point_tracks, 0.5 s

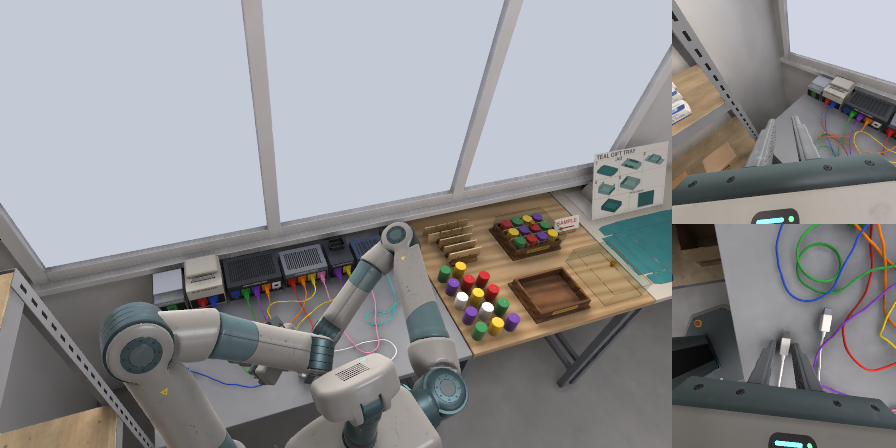R -89 487 1395, -24 69 68, 0 -70 71, 30. L -238 302 1024, -77 16 62, 40 -64 65, 30. Base. Camera 1348, 3 -71 -71
0: (315.2, 355.6, 1.313)
1: (307.1, 380.9, 1.377)
2: (307.8, 366.2, 1.413)
10: (268.7, 351.7, 0.950)
11: (240.5, 341.6, 1.041)
12: (228.9, 359.1, 1.008)
base: (0.000, 0.000, 0.000)

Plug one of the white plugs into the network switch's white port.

0: (315.2, 354.6, 1.308)
1: (307.2, 375.5, 1.383)
2: (307.5, 369.6, 1.397)
10: (268.6, 351.8, 0.950)
11: (240.5, 341.6, 1.041)
12: (228.9, 359.1, 1.008)
